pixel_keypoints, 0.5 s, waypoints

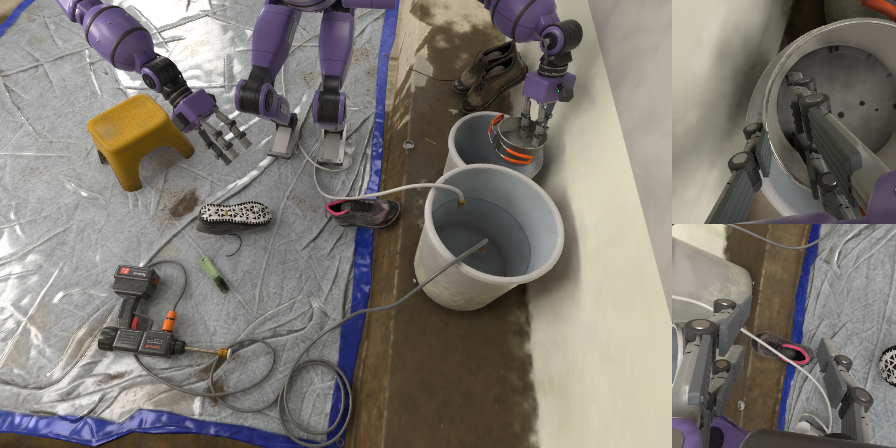R -275 -186 1055, 63 73 27, -62 26 74, 70. L 545 -245 1099, 8 76 64, -94 27 -20, 19. Camera 1265, 3 -49 -87

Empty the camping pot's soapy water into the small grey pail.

R362338500 L703297494698364486705361479
